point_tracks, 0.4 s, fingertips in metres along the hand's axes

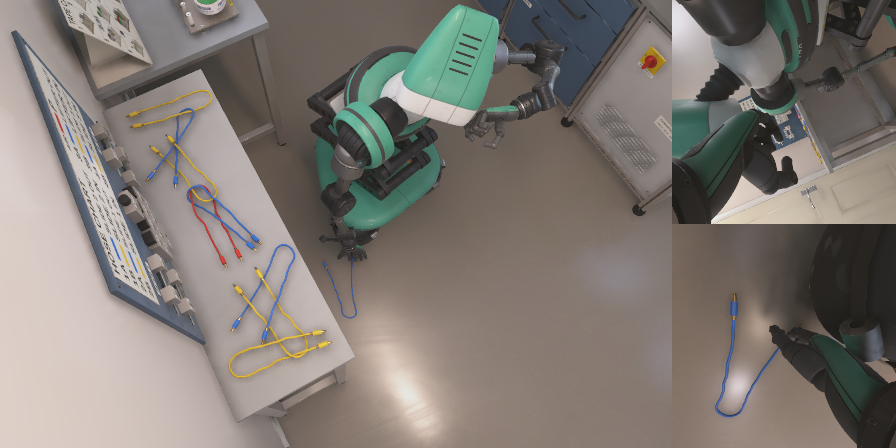R 63 189 2212, 10 94 32, 18 -33 93, 27, tips 69 87 86, 31 125 113, 5 134 119, -20 126 114, -45 107 99. L 401 -224 1472, -44 90 -2, 88 43 -19, 14, tips 18 -26 106, 17 -68 108, 6 -43 74, -10 -40 66, -21 -39 60. Base. Camera 2209, -2 -36 -93
0: (347.1, 241.0, 2.174)
1: (348.9, 269.6, 2.190)
2: (350.6, 265.1, 2.234)
3 thumb: (0.069, 0.087, 0.086)
4 index: (0.031, 0.125, 0.113)
5 middle: (0.005, 0.134, 0.119)
6 ring: (-0.020, 0.126, 0.114)
7 little: (-0.045, 0.107, 0.099)
10: (495.2, 106.2, 1.475)
11: (482.2, 146.4, 1.469)
12: (470.9, 141.5, 1.476)
13 thumb: (0.018, -0.026, 0.106)
14 index: (0.017, -0.068, 0.108)
15 middle: (0.006, -0.043, 0.074)
16 ring: (-0.010, -0.040, 0.066)
17 little: (-0.021, -0.039, 0.060)
base: (0.000, 0.000, 0.000)

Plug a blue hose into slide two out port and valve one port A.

0: (347.2, 240.9, 2.174)
1: (348.9, 269.7, 2.188)
2: (350.8, 264.8, 2.236)
4 index: (0.032, 0.131, 0.109)
5 middle: (0.005, 0.140, 0.115)
6 ring: (-0.021, 0.132, 0.110)
7 little: (-0.046, 0.112, 0.095)
10: (495.2, 106.3, 1.475)
11: (482.2, 146.5, 1.469)
12: (471.0, 141.6, 1.476)
17 little: (-0.021, -0.039, 0.059)
